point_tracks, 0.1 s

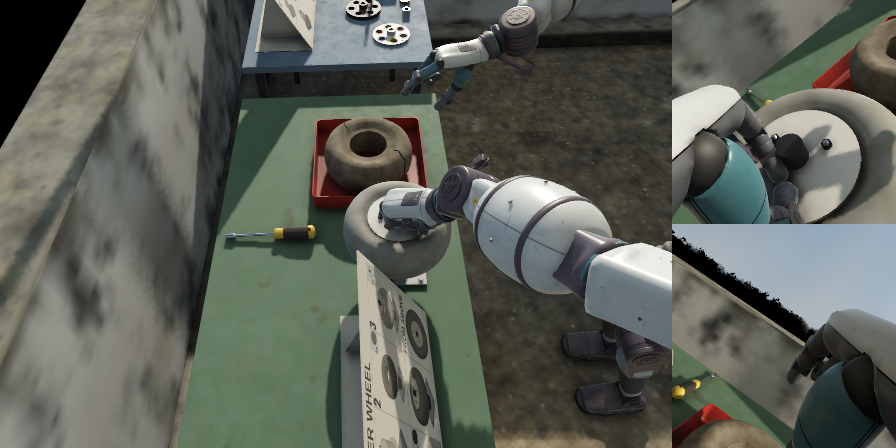R 210 -302 1204, -51 62 60, -83 -18 -53, 58, tips 21 4 153, 21 111 154, 8 55 93. L 149 10 1079, 10 49 86, 92 27 -27, 0, tips 29 -46 134, 27 -70 137, 9 -56 79. Base. Camera 1043, -4 -60 -80
0: (456.2, 54.8, 1.133)
1: (435.0, 101.0, 1.225)
2: (410.8, 90.8, 1.183)
3: (0.021, 0.004, 0.153)
4: (0.021, 0.111, 0.154)
5: (0.008, 0.055, 0.093)
10: (406.0, 197.5, 0.976)
11: (409.6, 229.1, 1.077)
12: (400.6, 226.5, 1.082)
13: (0.029, -0.046, 0.134)
14: (0.027, -0.070, 0.137)
15: (0.009, -0.056, 0.079)
base: (0.000, 0.000, 0.000)

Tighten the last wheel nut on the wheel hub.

0: (456.2, 55.0, 1.132)
1: (435.1, 101.2, 1.225)
2: (410.8, 91.0, 1.183)
3: (0.022, 0.004, 0.153)
4: (0.022, 0.112, 0.154)
5: (0.009, 0.055, 0.092)
10: (406.1, 198.0, 0.975)
11: (409.7, 229.5, 1.076)
12: (400.5, 226.8, 1.082)
13: (0.026, -0.066, 0.122)
14: (0.032, -0.050, 0.124)
